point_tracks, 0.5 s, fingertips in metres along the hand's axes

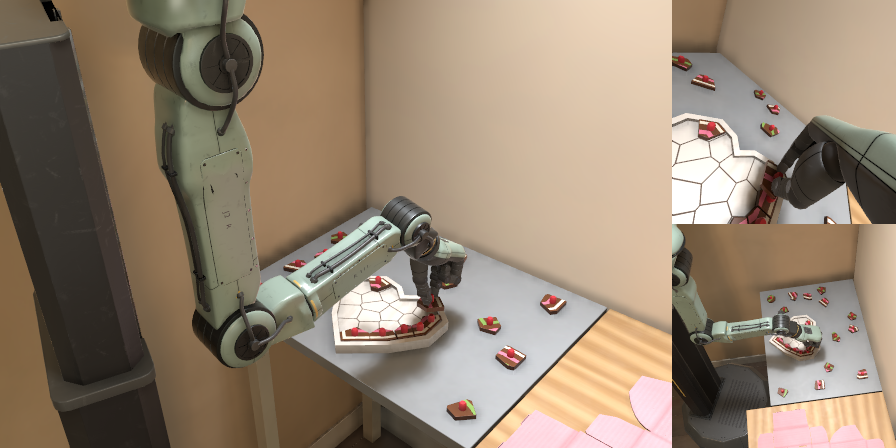R 190 137 1390, 4 86 51, 64 -41 65, 1, tips 19 41 148, 22 69 150, 8 55 75, -13 52 67. Camera 1719, -4 -85 -52
0: (432.5, 240.7, 1.329)
1: (427.6, 294.4, 1.383)
2: (433.4, 289.3, 1.397)
3 thumb: (0.019, 0.041, 0.148)
4 index: (0.022, 0.069, 0.150)
5 middle: (0.008, 0.055, 0.075)
6 ring: (-0.013, 0.052, 0.067)

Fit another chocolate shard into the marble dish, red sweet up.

0: (427.0, 238.8, 1.347)
1: (422.4, 291.6, 1.403)
2: (427.8, 286.8, 1.416)
3 thumb: (0.020, 0.052, 0.145)
4 index: (0.023, 0.059, 0.147)
5 middle: (0.008, 0.054, 0.076)
6 ring: (-0.013, 0.051, 0.068)
